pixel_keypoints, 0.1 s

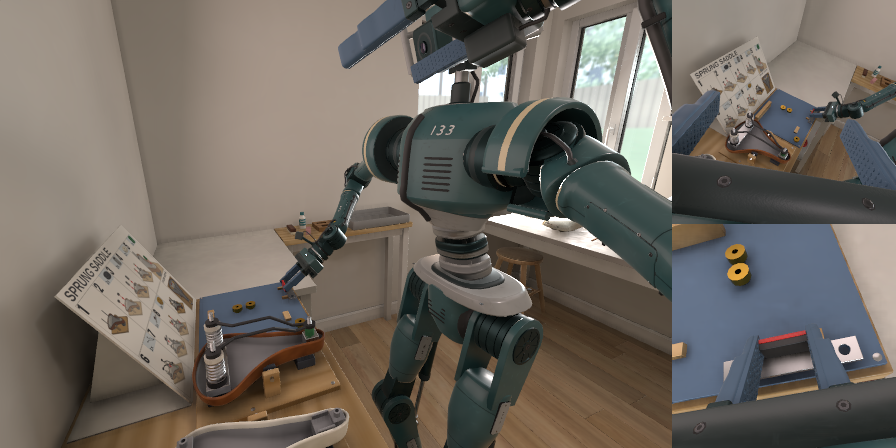R -156 186 984, -72 68 -11, -37 -25 89, 39. L 57 -166 324, -66 14 74, 71 -19 68, 110. Base. Camera 480, -2 -96 -28

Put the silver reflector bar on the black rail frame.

R477544493451588498447579488
